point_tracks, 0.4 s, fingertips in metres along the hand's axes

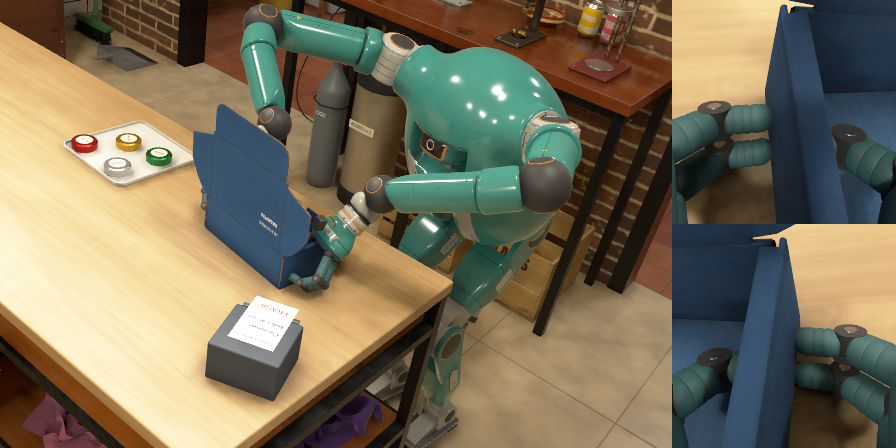R -241 -7 1613, -48 86 -17, -79 -34 52, 12, tips 0 -16 129, 12 13 131, -12 13 131. L -89 101 1491, -74 67 5, -53 -63 57, 10, tips 0 13 127, 12 -14 130, -12 -14 130. Base. Camera 1716, 15 -83 -54
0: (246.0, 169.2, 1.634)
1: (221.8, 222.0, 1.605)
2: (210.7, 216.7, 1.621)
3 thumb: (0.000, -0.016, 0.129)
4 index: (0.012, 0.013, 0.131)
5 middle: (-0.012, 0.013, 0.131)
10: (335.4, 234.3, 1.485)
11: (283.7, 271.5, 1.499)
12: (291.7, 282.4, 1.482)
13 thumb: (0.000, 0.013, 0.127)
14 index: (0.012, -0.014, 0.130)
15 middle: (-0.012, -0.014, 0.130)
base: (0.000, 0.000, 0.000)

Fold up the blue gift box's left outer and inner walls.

0: (244.8, 174.3, 1.643)
1: (220.3, 226.2, 1.611)
2: (209.8, 221.4, 1.626)
4 index: (0.012, 0.009, 0.130)
5 middle: (-0.012, 0.012, 0.134)
10: (336.7, 237.7, 1.487)
11: (280.7, 268.9, 1.506)
12: (293.8, 287.9, 1.476)
13 thumb: (0.000, 0.027, 0.130)
14 index: (0.012, -0.023, 0.129)
15 middle: (-0.012, -0.024, 0.132)
